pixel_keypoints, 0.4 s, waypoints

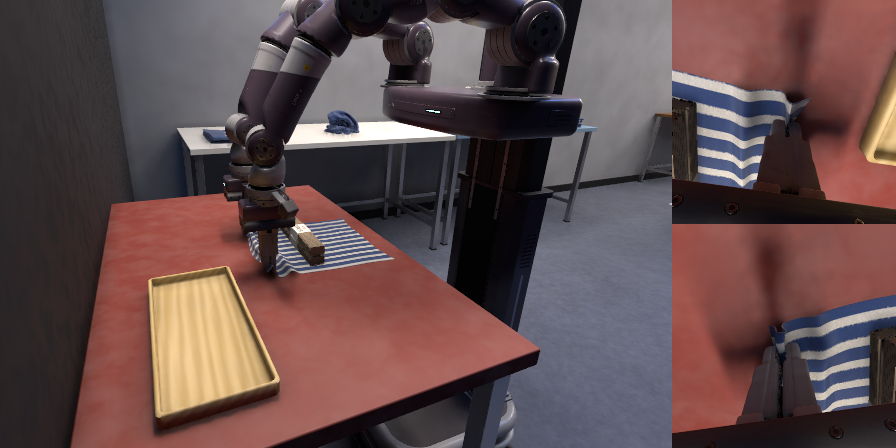R -205 7 943, -3 93 36, 91 -12 39, 7. L -131 71 783, -3 93 36, -92 12 -38, 2. Base. Camera 1174, 3 -93 -36

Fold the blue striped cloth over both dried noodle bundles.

R425393495422470497431469494 L448421493443513492457510494 B500500500
